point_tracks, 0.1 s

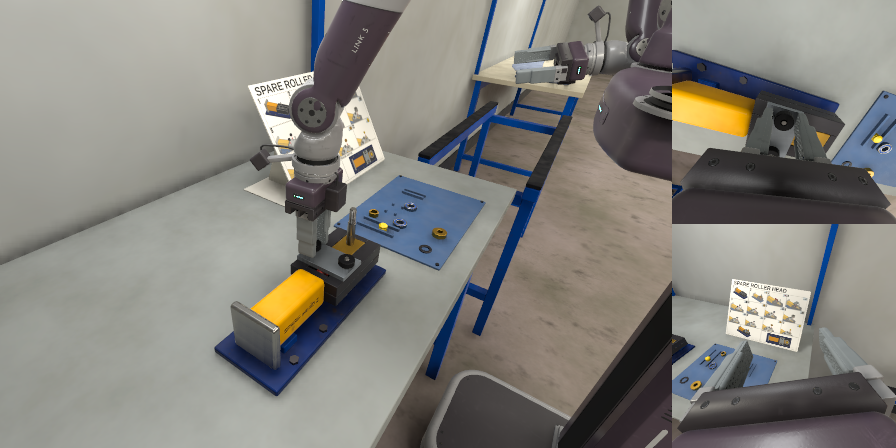R 424 -362 840, -93 -4 36, 28 -71 65, 94. L -37 29 608, -6 84 55, 44 -47 76, 32. Base. Camera 448, 6 -84 -54
0: (581.2, 59.0, 0.798)
1: (521.2, 76.5, 0.803)
2: (518.6, 55.2, 0.877)
10: (314.7, 175.0, 0.542)
11: (320.2, 232.8, 0.628)
12: (304.7, 248.8, 0.588)
base: (0.000, 0.000, 0.000)

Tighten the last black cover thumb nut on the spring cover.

10: (315.6, 175.0, 0.543)
11: (319.5, 235.7, 0.621)
12: (306.2, 245.7, 0.595)
